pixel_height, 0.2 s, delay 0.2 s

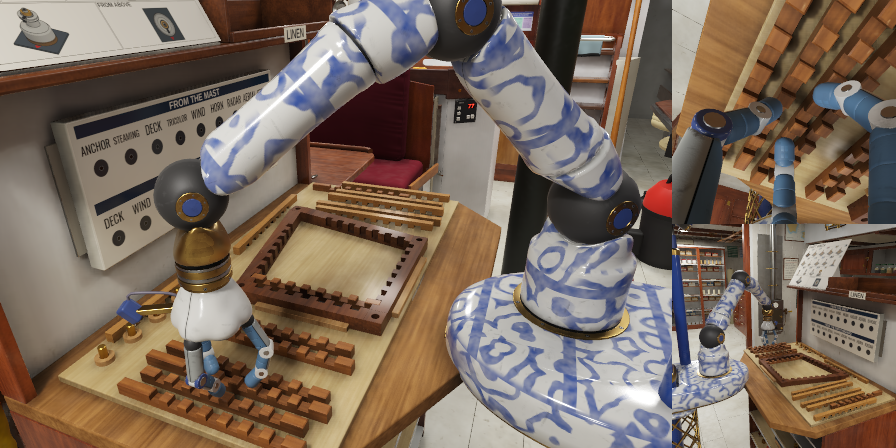R -152 428 450, 0 100 0, 40 0 92, 36, tips 0 -10 147, 30 17 147, -29 17 147. Base. Camera 487, -1 43 90, 100 2 0

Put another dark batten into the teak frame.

R222384051500500500501t500498500i500500500m500500500 B500500500
